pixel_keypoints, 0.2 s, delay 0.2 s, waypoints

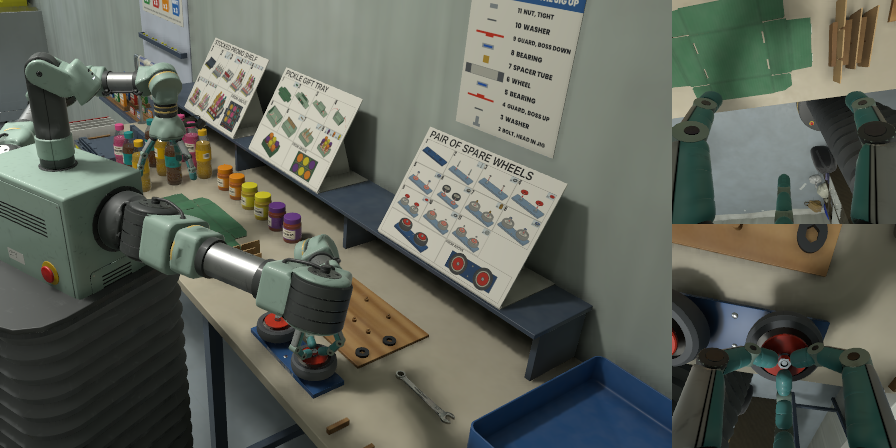R -47 275 1356, -4 89 46, 28 45 -85, 16, tips 0 -16 132, 14 8 132, -14 8 132. L -448 -152 1721, -4 89 46, 84 28 -46, 142, tips 0 82 147, 71 -41 147, -71 -41 147. Base. Camera 923, 4 -89 -46

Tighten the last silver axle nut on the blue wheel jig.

R479621500470688491484692509i500501500m500499500 L332352500357426500314405500 B500500500
